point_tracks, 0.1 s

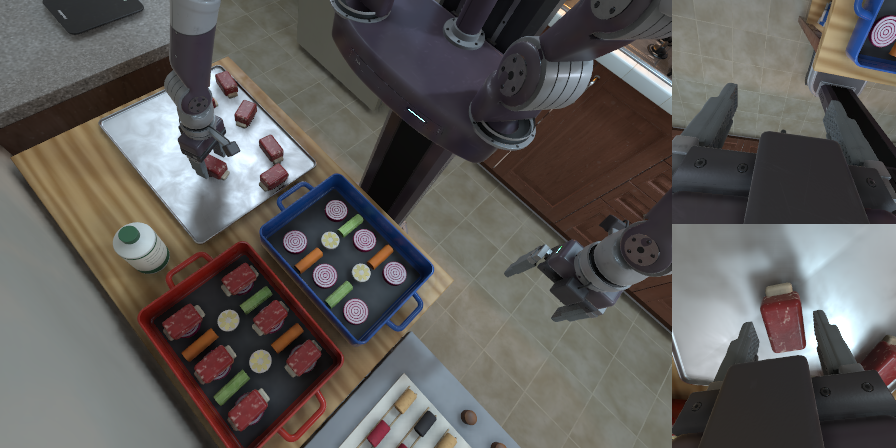R -298 -148 832, -15 41 90, 43 -80 43, 60. L 351 117 610, -15 41 90, -68 -70 21, 94. Base. Camera 774, 15 -41 -90
0: (199.5, 128.0, 0.724)
1: (199.8, 173.3, 0.815)
2: (219.4, 148.9, 0.849)
10: (591.7, 270.2, 0.502)
11: (510.3, 266.2, 0.622)
12: (562.5, 314.7, 0.599)
base: (0.000, 0.000, 0.000)

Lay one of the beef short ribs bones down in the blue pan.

0: (201.0, 132.3, 0.737)
1: (201.0, 176.4, 0.828)
2: (220.3, 152.3, 0.862)
10: (591.7, 270.2, 0.502)
11: (510.4, 266.2, 0.622)
12: (562.6, 314.7, 0.599)
